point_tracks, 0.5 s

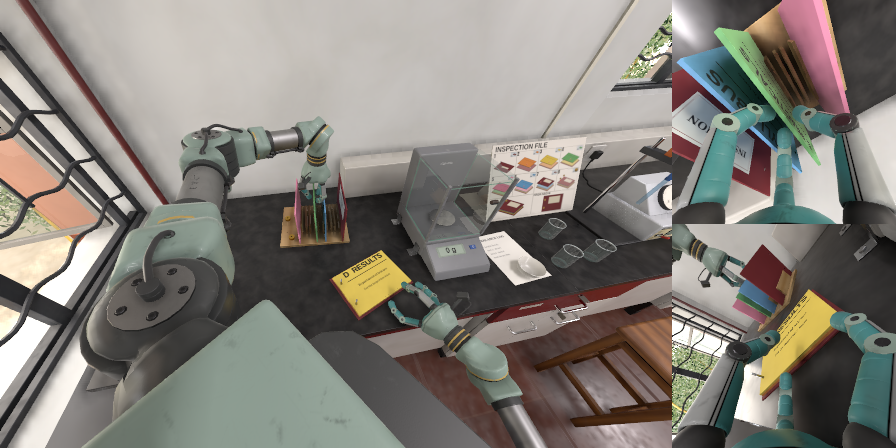R 205 192 653, -53 -52 67, 14 72 68, 75, tips 0 -14 151, 55 33 145, -50 32 147. L -75 -102 808, -10 62 78, -99 1 -14, 24, tips 0 20 147, 17 -10 146, -18 -10 147. Base. Head 43 45. Camera 1529, 0 -70 -71
0: (440.3, 322.5, 0.573)
1: (406.6, 279.9, 0.621)
2: (404.3, 297.1, 0.685)
3: (0.000, -0.014, 0.151)
4: (0.055, 0.033, 0.145)
5: (-0.050, 0.032, 0.147)
10: (315.2, 167.7, 0.714)
11: (308.1, 194.6, 0.805)
12: (320.3, 194.7, 0.811)
13: (0.000, 0.020, 0.147)
14: (0.017, -0.010, 0.146)
15: (-0.018, -0.010, 0.147)
base: (0.000, 0.000, 0.000)
head: (0.750, 0.787)

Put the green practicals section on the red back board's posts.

0: (442.3, 322.5, 0.567)
1: (408.1, 279.9, 0.616)
2: (405.7, 296.6, 0.678)
3: (0.000, -0.008, 0.147)
4: (0.055, 0.033, 0.146)
5: (-0.051, 0.031, 0.147)
10: (315.2, 167.7, 0.714)
11: (309.4, 194.6, 0.805)
12: (319.0, 194.7, 0.810)
13: (0.000, 0.015, 0.147)
14: (0.014, -0.008, 0.146)
15: (-0.013, -0.008, 0.147)
base: (0.000, 0.000, -0.001)
